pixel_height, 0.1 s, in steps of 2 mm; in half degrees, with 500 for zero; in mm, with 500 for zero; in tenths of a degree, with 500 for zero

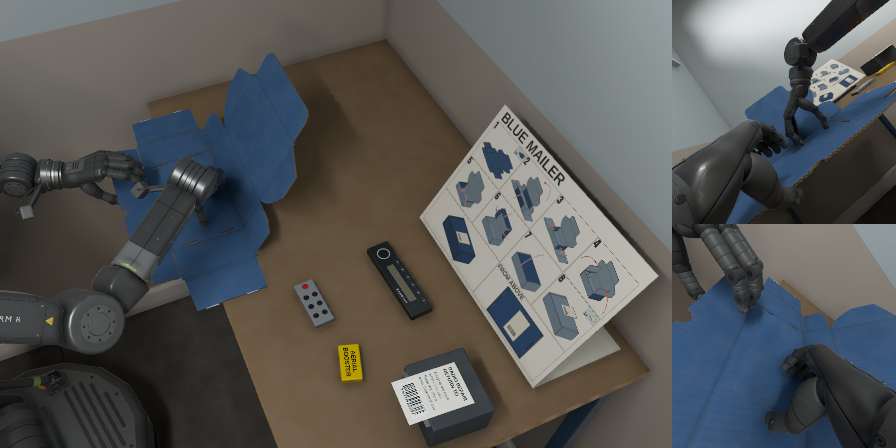R -277 1064 896, 4 100 2, -15 -1 99, 65, tips 15 7 124, 21 86 125, 4 88 125, -12 89 122, -27 90 109. L -432 1044 923, 71 70 9, -70 71 -9, 59, tips 16 -8 125, 21 -82 125, 4 -82 125, -12 -83 121, -27 -84 109. Base. Camera 1941, 0 78 62, 100 0 0

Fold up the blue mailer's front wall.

R204213430499500501508t501494501i500505500m499500500r500500500l500500500 L135180461498500518486t500497500i500500500m500500500r500499500l500500500 B500500500
